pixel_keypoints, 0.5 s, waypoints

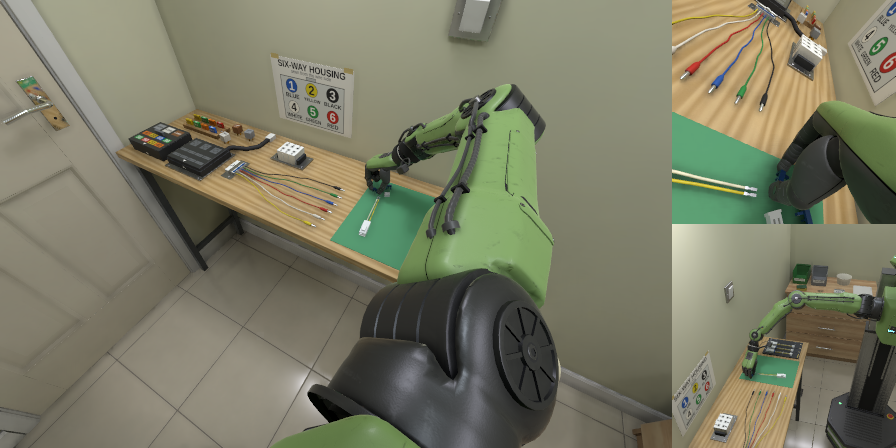R 121 -109 867, 0 67 74, -77 -47 43, 5, tips 15 33 125, 15 61 126, 6 44 75, -10 40 66. Head -55 48. Camera 1390, 0 -67 -74

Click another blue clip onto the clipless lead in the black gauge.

R543396501541447503536444498t501512496i502488495m500500496r500500497
